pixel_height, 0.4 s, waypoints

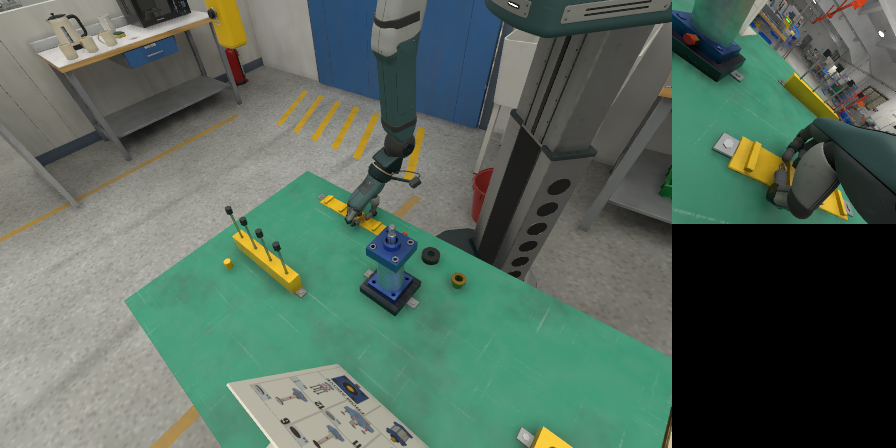R 2 645 614, -9 100 1, -86 -7 -51, 7, tips 18 31 106, 18 63 108, 6 43 74. Base. Camera 645, -8 72 69, 99 11 0

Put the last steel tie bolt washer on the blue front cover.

R361221000499501500493t500504501i501495500m500500500 B500500500
